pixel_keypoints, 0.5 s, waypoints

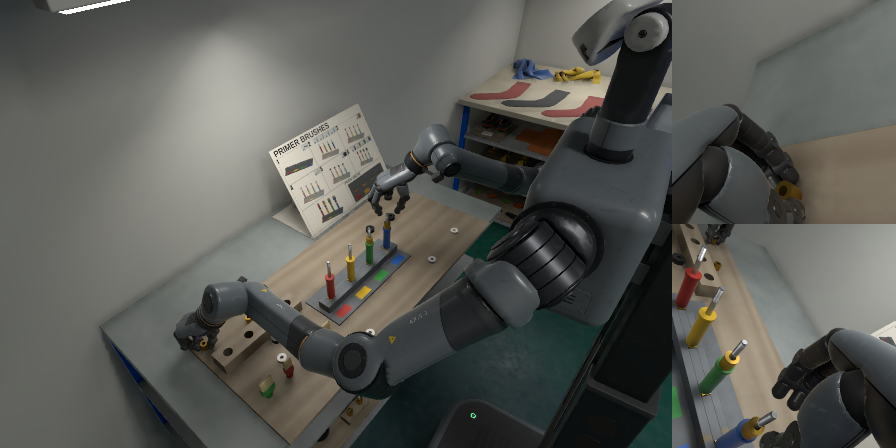R 142 -40 1150, 1 76 65, -100 -1 3, 30, tips 16 23 123, 26 70 125, 6 70 125, -13 40 64. L -317 287 1027, 6 77 63, 98 8 -19, 12, tips 17 -31 124, 25 -60 125, 6 -60 125, -13 -40 67. Camera 875, -6 -78 -63

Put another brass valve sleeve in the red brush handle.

R570393549577450541557447548t500499500i500500500m500500500r500500503 L368596474384649476377647476t501488497i500506498m500505498r500500497
